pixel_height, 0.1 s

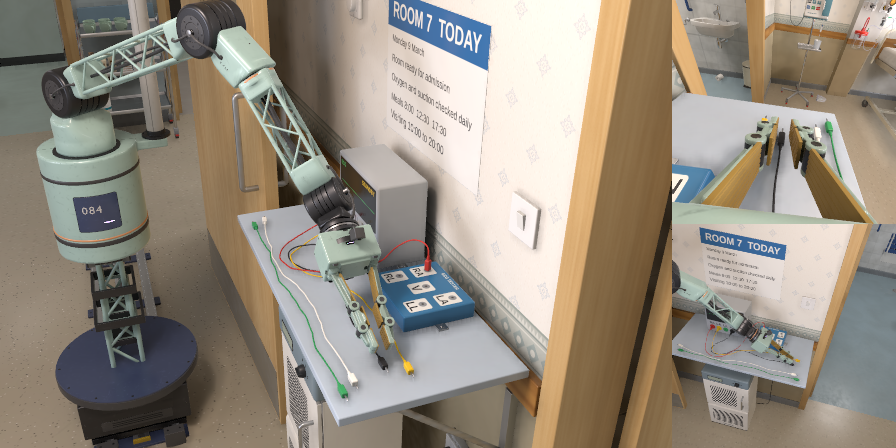R 71 829 1107, 29 50 -82, -94 0 -34, 21. Camera 883, -1 46 89, 100 2 0

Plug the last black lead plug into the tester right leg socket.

R378343041500502500500
